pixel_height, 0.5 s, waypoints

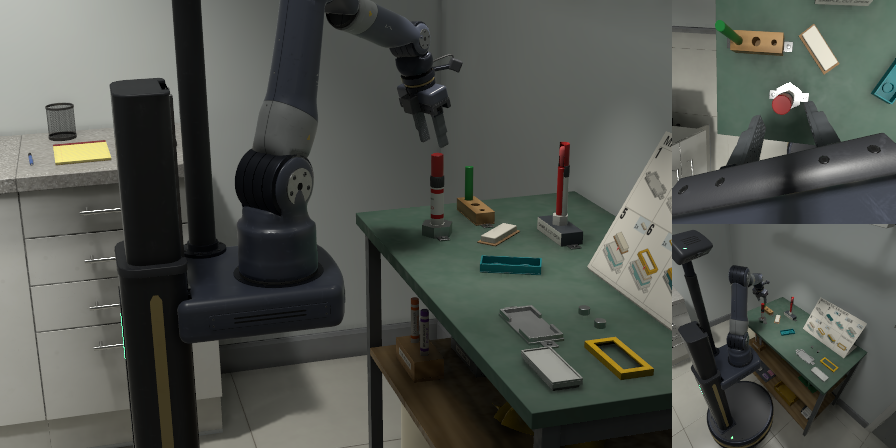R 191 542 2184, 24 96 17, 57 1 -82, 50. Base. Camera 758, -1 32 95, 100 2 0

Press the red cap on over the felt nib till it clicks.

R415130244500500500500
